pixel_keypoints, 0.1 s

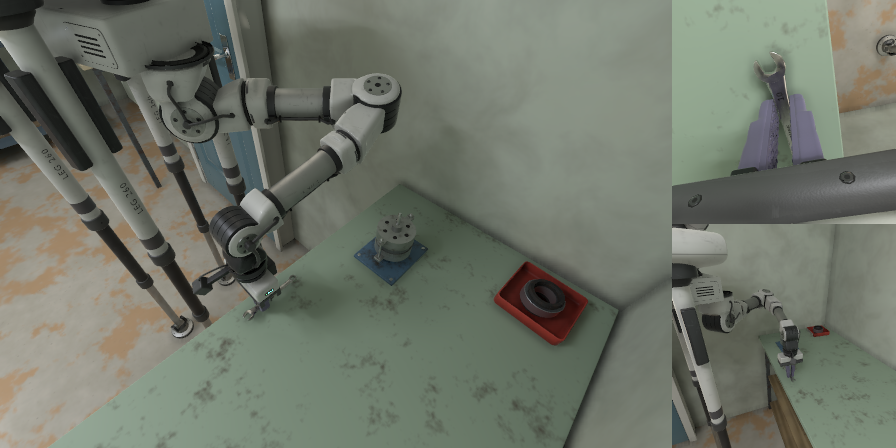R -158 164 655, 0 68 73, -70 -52 48, 12. Base. Camera 624, 1 -68 -74

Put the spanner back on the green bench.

R414570515428622518423613509 B500500500
